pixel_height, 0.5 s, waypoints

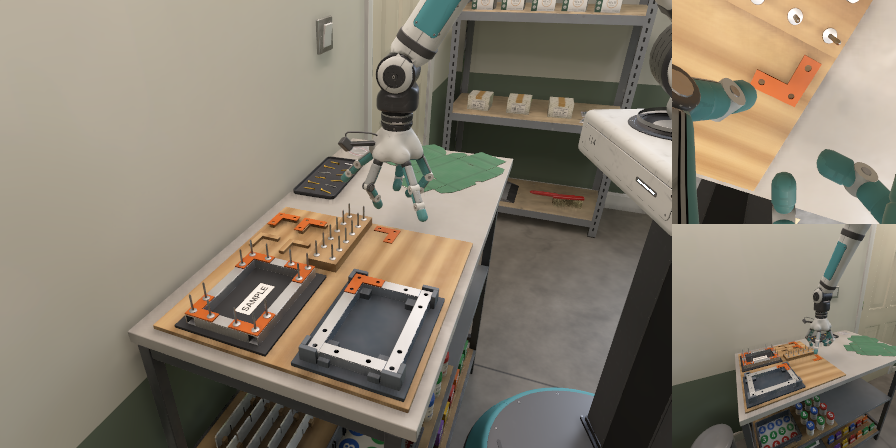R 107 460 909, 0 100 1, 79 0 62, 53, tips 0 -42 144, 112 -36 129, 18 25 134, -18 24 133, -113 -37 129. Base. Camera 560, -1 50 87, 100 3 0

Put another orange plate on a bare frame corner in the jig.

R393196101500500500479t500517488i500500500m496493499r503495499l500500500 B500500500
